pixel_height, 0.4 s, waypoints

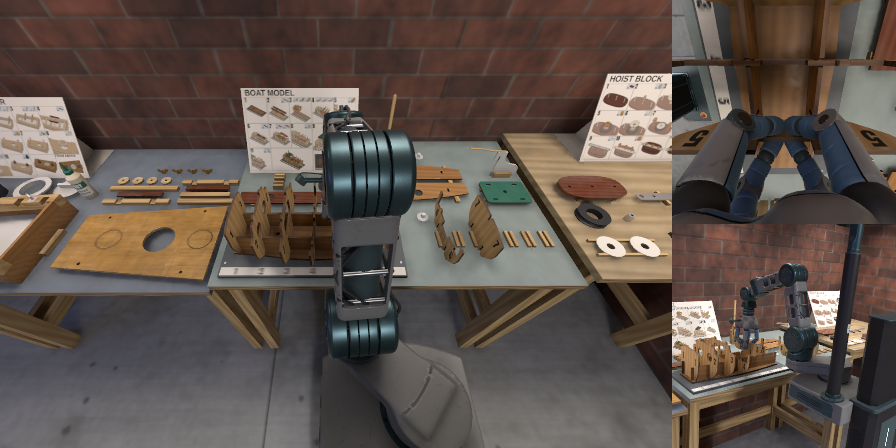R 9 580 493, 0 100 0, 70 0 71, 8, tips 0 -13 157, 13 0 157, 0 14 157, -14 0 156. Base. Head 0 52. Camera 664, 0 78 62, 100 0 0

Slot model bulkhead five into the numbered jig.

R338219065501500498492t500512494i481500489m500481489r519499488
